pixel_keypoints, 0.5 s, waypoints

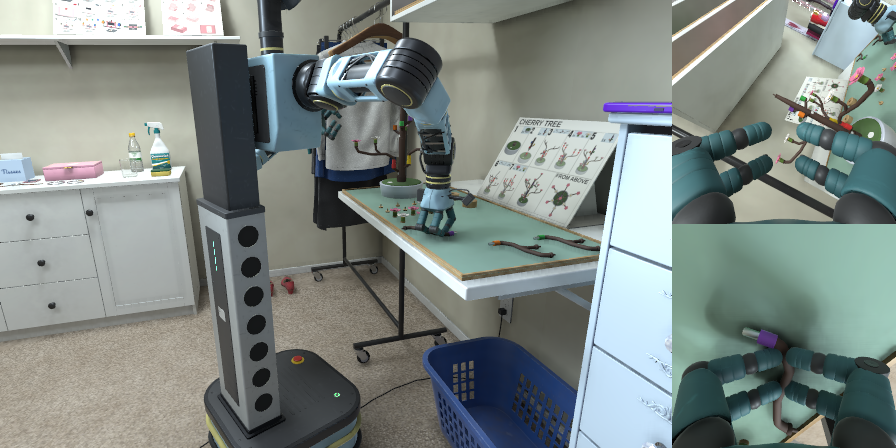R 253 37 1068, 3 95 30, -62 25 -75, 2, tips 19 -9 106, 19 9 106, -19 8 106, -19 -10 107. L 17 -383 1533, 86 -6 -50, -4 98 -18, 20, tips 19 18 109, 19 -18 109, -19 -18 109, -19 19 109. Base. Camera 1168, -3 -96 -29

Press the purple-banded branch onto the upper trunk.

R606404516598470521595472527t500510492i500484486m500484486r500518483 L476350500503351499504332500i500499500m500500500r500500500 B500500500
